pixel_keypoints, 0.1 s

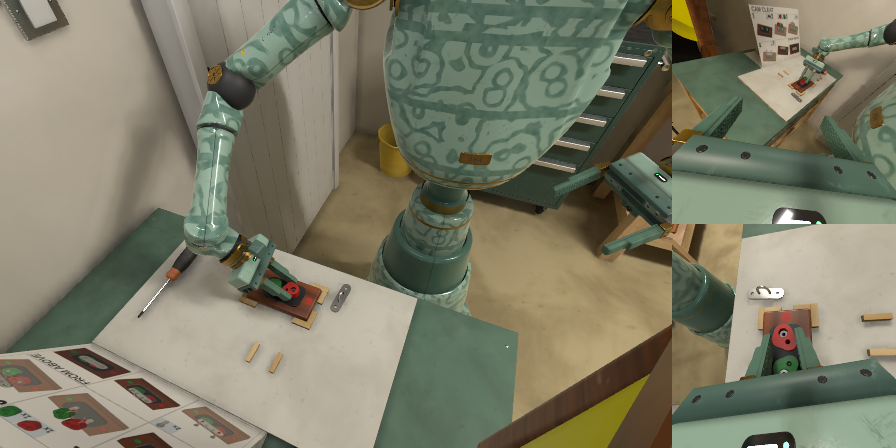R -104 136 744, 67 59 44, -23 74 -64, 31. L 391 -12 544, -89 42 16, -24 -76 61, 110. Base. Camera 709, -1 -66 -75

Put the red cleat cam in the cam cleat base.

R408548504453588491450599517 L825438500
